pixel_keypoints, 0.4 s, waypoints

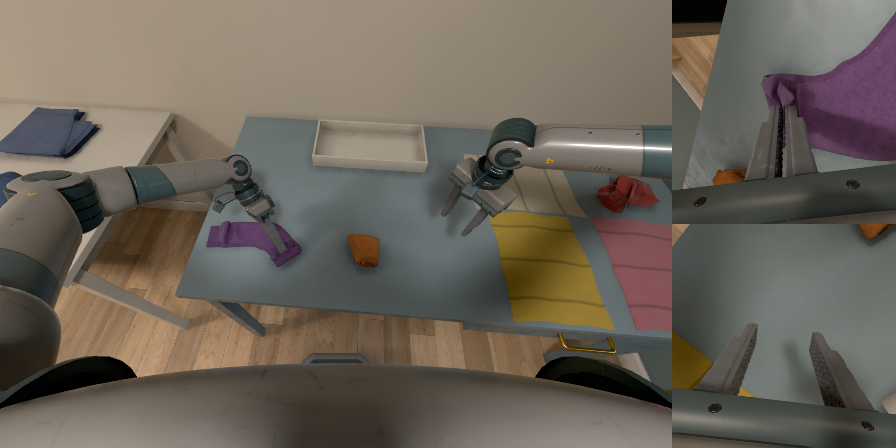R 312 -7 704, 0 52 85, -54 -72 44, 60. L -165 70 816, 39 82 42, -51 -19 84, 5. Base. Head 0 58. Camera 1583, 0 -53 -85

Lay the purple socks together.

R639452500 L425485482441529507447536495 B500500500 E501500
